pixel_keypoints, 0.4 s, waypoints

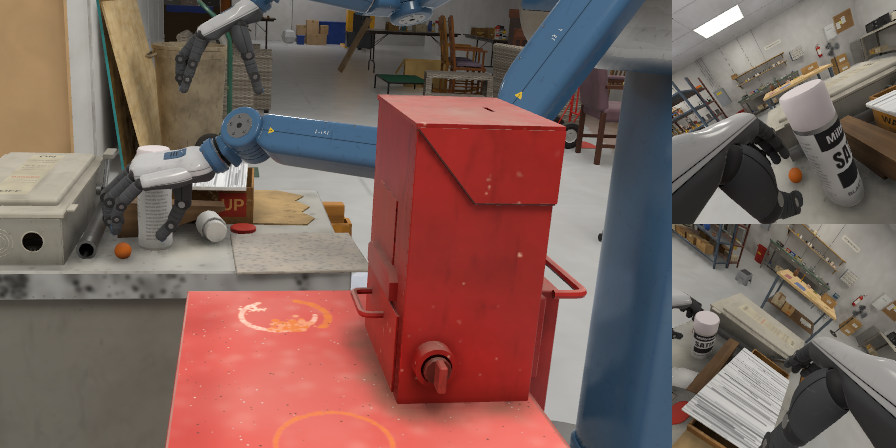R -256 -309 1752, -4 96 28, -99 0 -13, 136, tips 21 -15 175, 30 148 177, 6 149 178, -18 150 173, -40 147 146. L -365 2 1466, -39 84 38, 91 30 28, 61, tips 22 -25 176, 30 -106 178, 6 -108 178, -18 -107 173, -39 -109 155. Camera 1302, 4 -96 -28

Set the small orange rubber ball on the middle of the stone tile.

R385210500 L311439505310529504272512506t499495500i500504500m500505500r500504500l500504500
